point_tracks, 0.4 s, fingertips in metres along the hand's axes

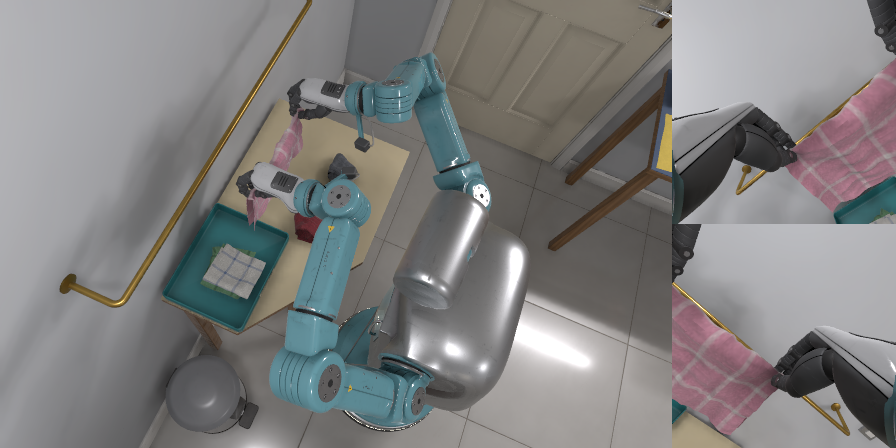R -79 -233 1057, -50 18 85, -78 -52 -35, 0, tips 15 39 124, 21 52 125, 4 52 125. L -156 -65 975, -50 18 85, 78 52 35, 0, tips 15 -39 124, 22 -53 126, 3 -53 125. Base. Camera 2213, 10 -40 -91
0: (325.0, 87.5, 0.955)
1: (301.0, 113.6, 1.061)
2: (293.2, 107.9, 1.054)
3 thumb: (0.015, 0.039, 0.124)
4 index: (0.021, 0.052, 0.125)
5 middle: (0.004, 0.052, 0.125)
10: (279.6, 173.0, 0.874)
11: (258.2, 192.0, 0.979)
12: (249.5, 186.3, 0.972)
13 thumb: (0.015, -0.039, 0.124)
14 index: (0.022, -0.053, 0.126)
15 middle: (0.003, -0.053, 0.125)
base: (0.000, 0.000, 0.000)

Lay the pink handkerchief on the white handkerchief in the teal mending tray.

0: (318.8, 115.7, 0.991)
1: (296.3, 138.4, 1.096)
2: (288.7, 133.0, 1.089)
3 thumb: (0.016, 0.047, 0.121)
4 index: (0.020, 0.046, 0.122)
5 middle: (0.004, 0.050, 0.123)
10: (274.5, 199.9, 0.911)
11: (254.7, 215.7, 1.016)
12: (246.3, 210.4, 1.009)
13 thumb: (0.016, -0.050, 0.121)
14 index: (0.021, -0.045, 0.123)
15 middle: (0.004, -0.050, 0.124)
